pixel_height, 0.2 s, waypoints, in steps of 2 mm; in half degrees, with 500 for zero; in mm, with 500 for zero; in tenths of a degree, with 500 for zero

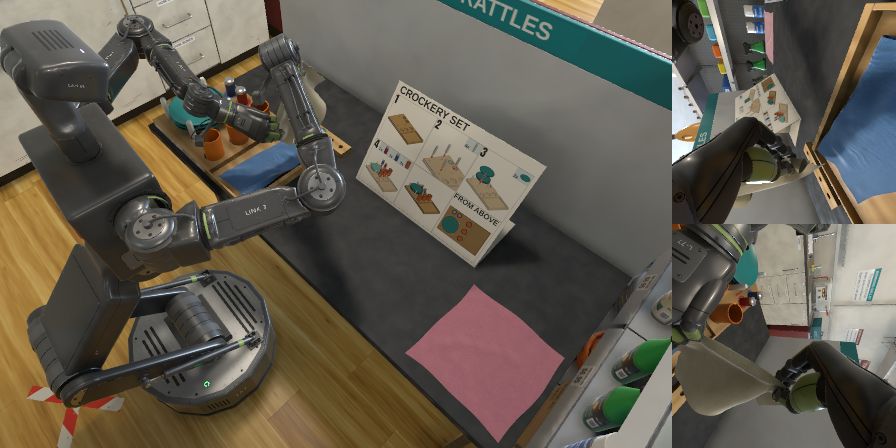R -99 662 934, 51 71 48, -69 0 73, 0, tips 15 35 125, 25 50 126, 6 49 126, -10 43 56, -22 41 51. L -166 822 877, 56 62 55, -70 0 71, 0, tips 14 -39 126, 25 -52 126, 6 -52 127, -10 -43 56, -22 -42 51. Base. Camera 1753, 0 82 57, 100 0 0

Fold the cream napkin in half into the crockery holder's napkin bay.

Rt501514495i497492497m500493496r500500500l500500500 L276132465t502484495i497509497m499508496r500500500l500500500 B500500500
